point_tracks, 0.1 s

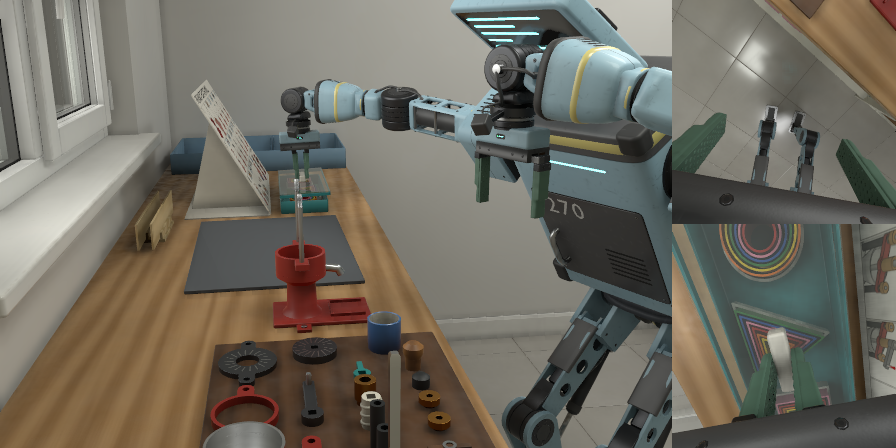R -97 -141 1980, 6 96 26, -99 8 -7, 16. L 274 -35 1108, 2 96 28, -52 -23 82, 110. Base. Camera 1328, -2 -96 -28
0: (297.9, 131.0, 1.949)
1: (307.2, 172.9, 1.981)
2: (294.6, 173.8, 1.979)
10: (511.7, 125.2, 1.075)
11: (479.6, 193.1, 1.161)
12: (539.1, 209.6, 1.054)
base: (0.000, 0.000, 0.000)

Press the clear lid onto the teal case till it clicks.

0: (295.8, 130.6, 1.951)
1: (304.7, 172.4, 1.983)
2: (294.4, 173.3, 1.981)
10: (511.6, 125.4, 1.074)
11: (479.5, 193.4, 1.161)
12: (539.1, 209.9, 1.054)
base: (0.000, 0.000, 0.001)
